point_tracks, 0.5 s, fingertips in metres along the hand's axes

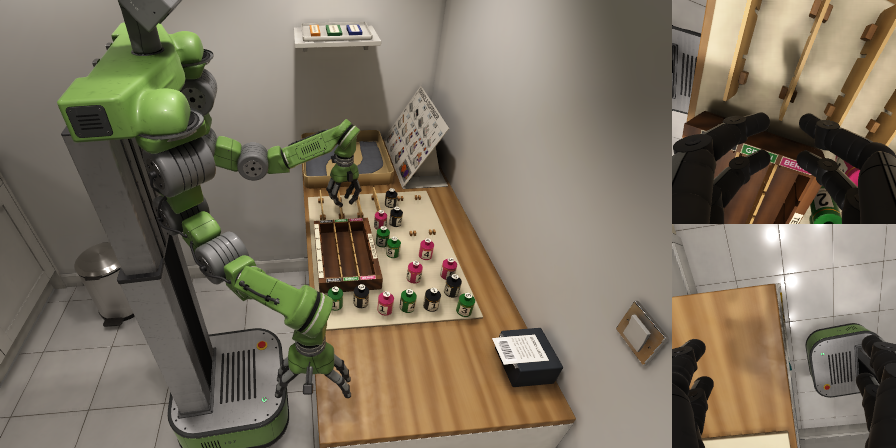R -49 351 927, 0 77 64, -100 0 0, 126, tips 18 -74 147, 18 74 147, -18 74 147, -18 -74 147. L 27 -87 1499, -1 78 63, 91 -25 33, 24, tips 18 20 147, 18 -20 146, -18 -20 147, -18 20 147. Base. Camera 992, 0 -77 -63
0: (310.3, 352.2, 0.850)
1: (345.8, 384.1, 0.926)
2: (278.9, 383.9, 0.927)
3 thumb: (0.018, -0.074, 0.147)
4 index: (0.018, 0.074, 0.147)
5 middle: (-0.018, 0.074, 0.147)
6 ring: (-0.018, -0.074, 0.147)
10: (343.5, 169.2, 1.423)
11: (348.2, 196.9, 1.506)
12: (337.1, 199.8, 1.492)
13 thumb: (0.018, 0.020, 0.147)
14 index: (0.018, -0.020, 0.146)
15 middle: (-0.018, -0.020, 0.147)
16 ring: (-0.018, 0.020, 0.147)
base: (0.000, 0.000, 0.000)

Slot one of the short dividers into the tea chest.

0: (310.0, 352.2, 0.850)
1: (345.6, 384.2, 0.926)
2: (278.6, 384.0, 0.927)
10: (373.4, 164.9, 1.463)
11: (377.4, 192.9, 1.541)
12: (365.6, 193.9, 1.537)
14 index: (0.018, -0.021, 0.146)
